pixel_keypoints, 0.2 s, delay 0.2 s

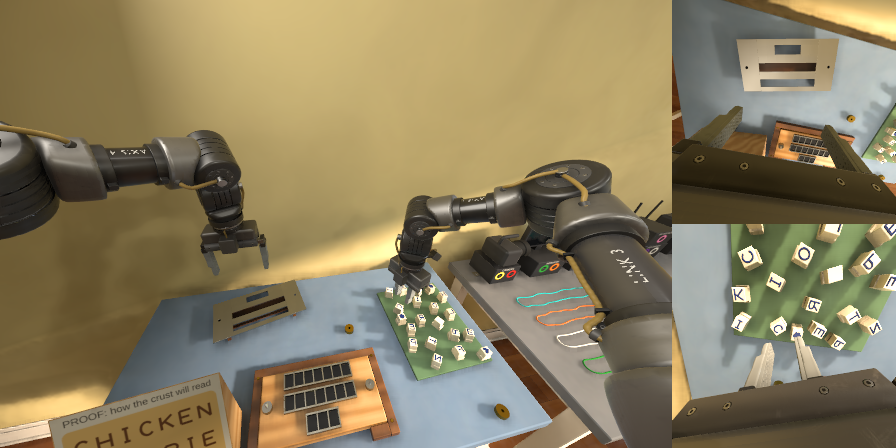R 206 218 687, 0 85 53, 56 44 -70, 30. L -240 107 568, 0 84 54, 98 -10 16, 110. Base. Camera 659, 0 -84 -54

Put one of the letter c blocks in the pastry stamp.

R570575551556609539570620556 B500500500
